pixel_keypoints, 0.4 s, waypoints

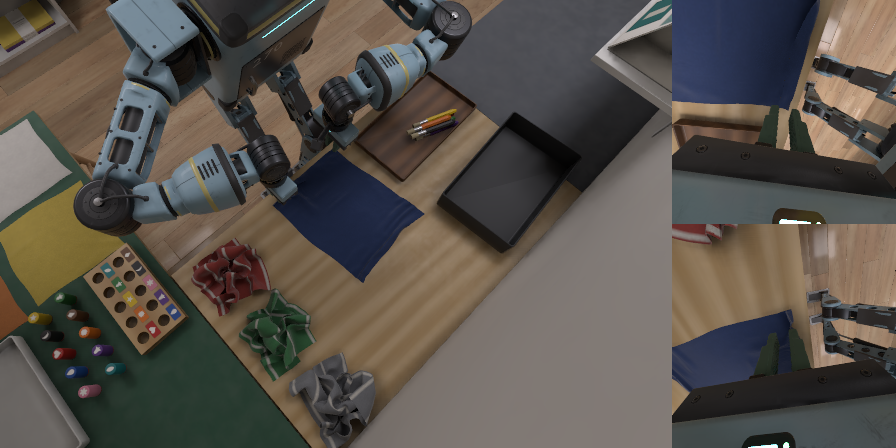R -148 -75 991, -6 28 96, -70 -70 16, 16. L -9 -212 1037, -8 26 96, -70 -70 14, 16. Base. Camera 1004, 0 -33 -94

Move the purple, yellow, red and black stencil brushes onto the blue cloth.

R435427494 L506340498493361502512390495
